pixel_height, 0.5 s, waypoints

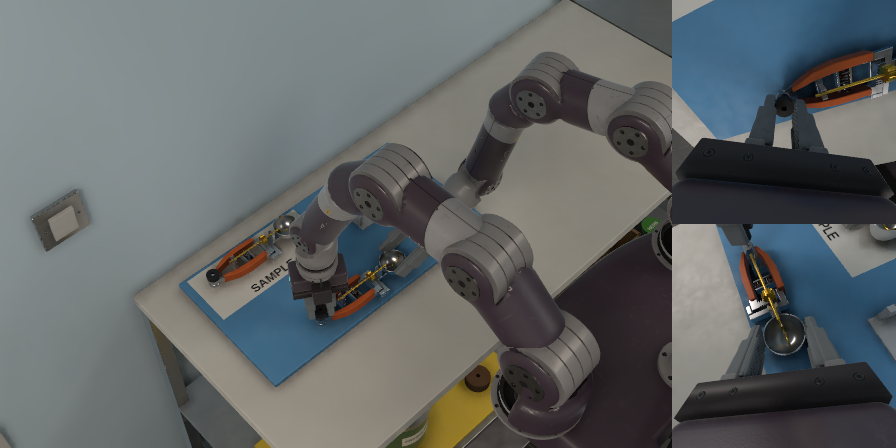R 68 1405 1049, -68 65 -34, -44 1 90, 51. L -69 1390 931, 0 100 1, 98 0 19, 23. Base. Camera 1446, -2 78 63, 100 3 0

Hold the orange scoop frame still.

R394257041500500501494 L319309049500500500495 B500500500
